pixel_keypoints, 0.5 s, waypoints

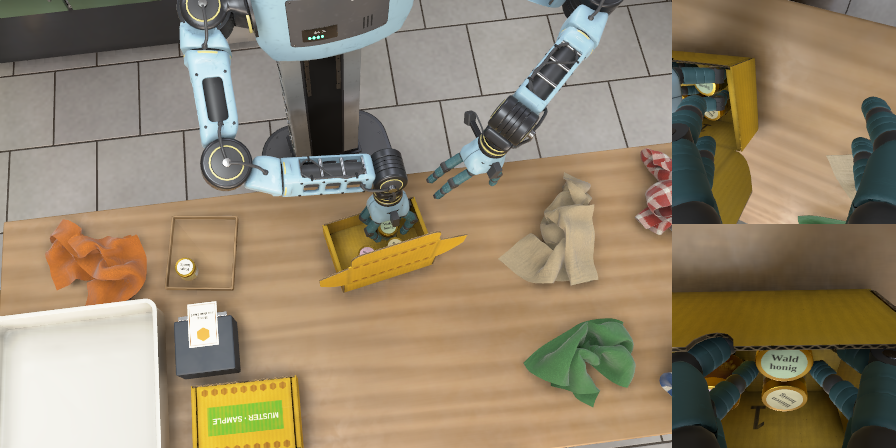R 114 6 1450, 7 48 87, 95 -29 8, 42, tips 18 -29 131, 19 29 131, -19 29 131, -19 -29 131. L 263 -92 1362, -23 42 88, 91 -22 34, 112, tips 19 66 131, 19 -66 131, -19 -66 132, -19 66 131. Base. Camera 1411, -2 -33 -94

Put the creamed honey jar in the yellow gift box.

R542446453530497456555486456t500500500i500500500m500500500r500499500 L650388500t500500500i500500500m500500500r500500500 B500500500
